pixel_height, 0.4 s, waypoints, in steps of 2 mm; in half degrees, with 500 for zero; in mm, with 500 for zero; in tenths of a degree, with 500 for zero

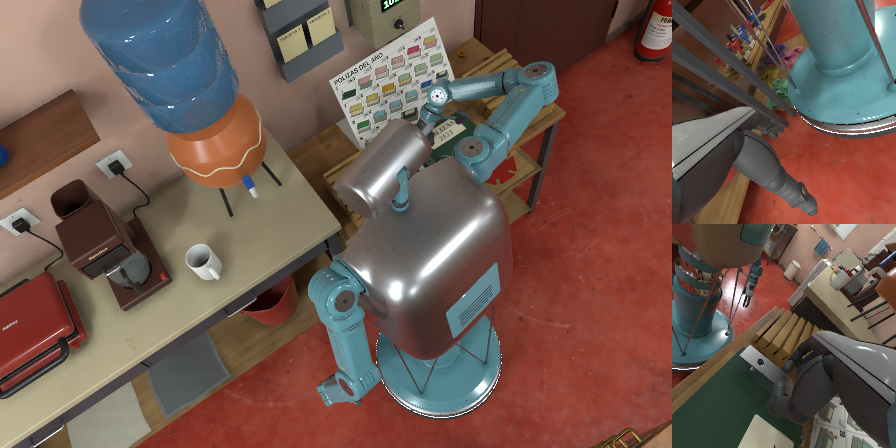R 22 1491 1053, 5 100 1, -84 5 -55, 10, tips 18 29 107, 18 63 108, 6 45 63. L -284 1921 432, -3 99 -14, -21 -14 -97, 96, tips 15 12 123, 21 -106 124, 4 -106 125. Base. Camera 2327, -15 87 48, 99 17 0

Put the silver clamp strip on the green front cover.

R421154413499499496490t501509496i502490495m500500500 L349381203t500500500 B500500500
